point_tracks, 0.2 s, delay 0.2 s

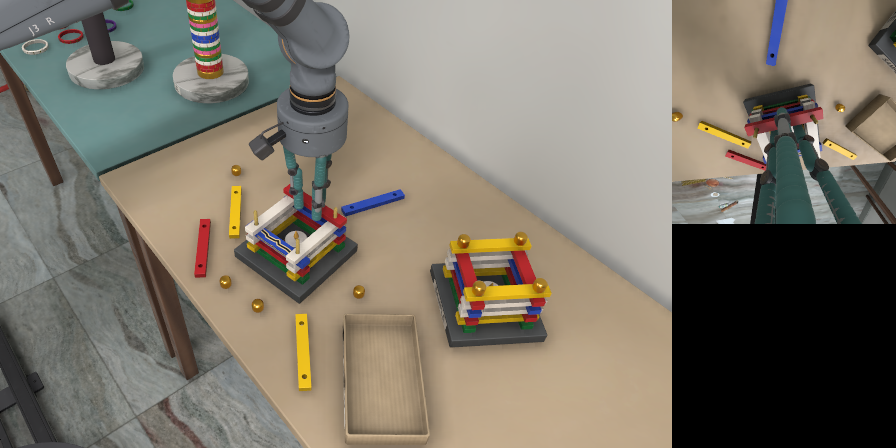R -39 -34 943, -3 68 73, 98 15 -9, 27. Camera 760, 4 -68 -73
0: (311.6, 144.8, 0.856)
1: (297.1, 199.9, 0.946)
2: (325.4, 204.1, 0.941)

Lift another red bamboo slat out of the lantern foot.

0: (311.6, 139.5, 0.848)
1: (299.7, 196.0, 0.938)
2: (322.9, 199.4, 0.934)
